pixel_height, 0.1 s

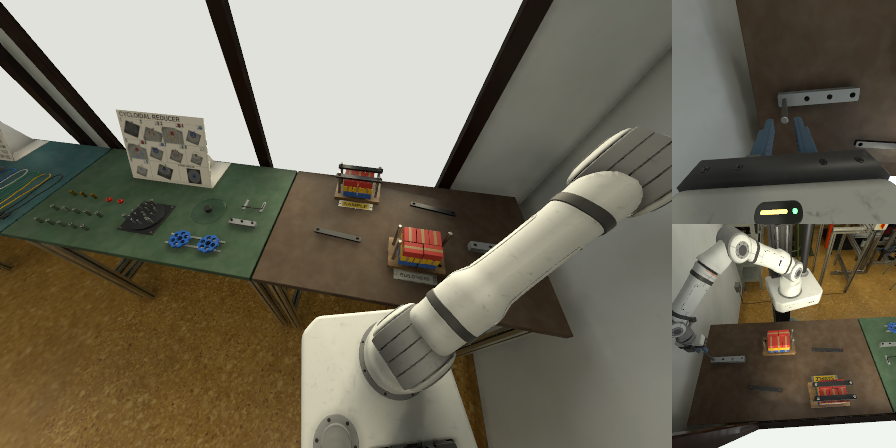R 687 583 420, 0 100 0, -98 0 18, 28. Base. Camera 741, 0 79 61, 100 0 0

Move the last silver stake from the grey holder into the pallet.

R546232145 B500500500
